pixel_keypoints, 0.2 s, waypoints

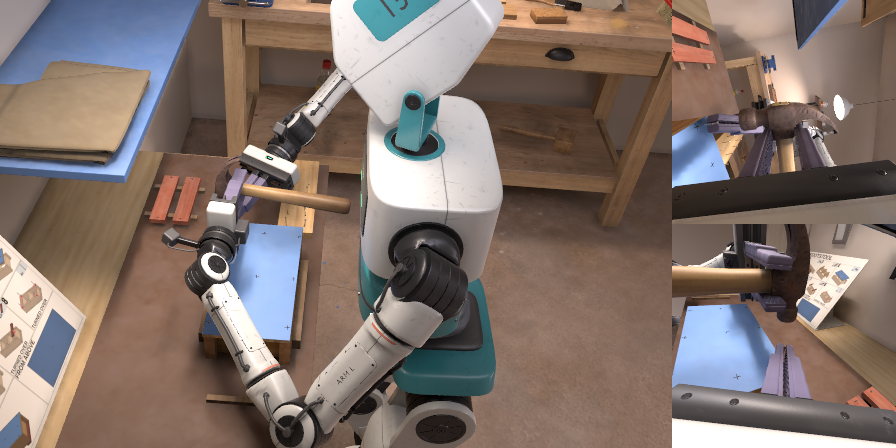R -218 -14 1523, -52 75 -40, -84 -39 37, 4. L -190 -81 1451, 12 -65 75, 7 -75 -66, 31. Base. Camera 1974, 6 -75 -66

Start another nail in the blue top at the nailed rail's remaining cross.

R427430504400498504389490505 L390495500404431507404442493 B500500500
